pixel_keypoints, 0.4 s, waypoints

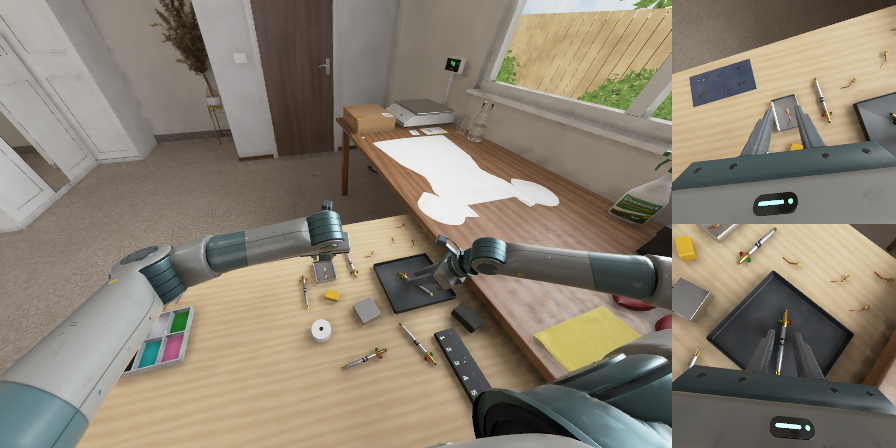R 262 180 739, -37 41 84, 69 -48 54, 35. L -40 99 707, -7 33 94, 99 -7 10, 40. Base. Head -17 41. Camera 655, 0 -75 -66

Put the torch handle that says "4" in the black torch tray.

R616556435580583433592560455 L487532500 B500500500
